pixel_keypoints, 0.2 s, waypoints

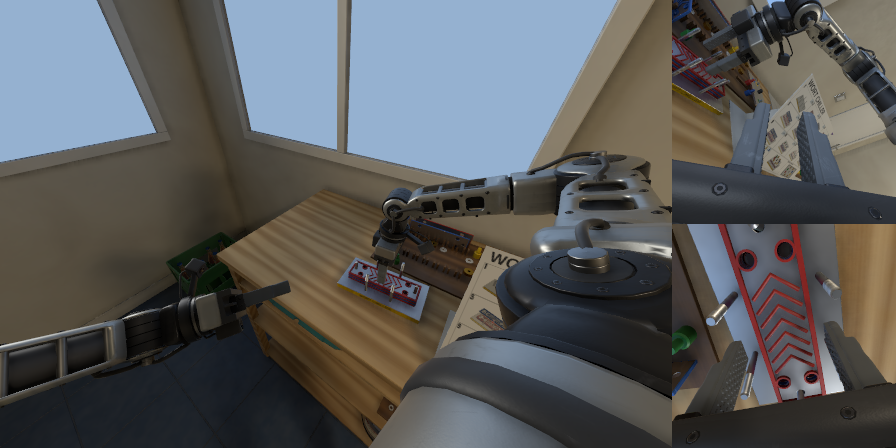R 139 126 618, 0 81 59, -50 51 -70, 66. L -95 115 401, 92 -24 31, 24 -30 -92, 25. Base. Camera 1328, 0 -81 -59

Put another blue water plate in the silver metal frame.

R562496489561541474547560502 L373631498447602499444588500 B500500500
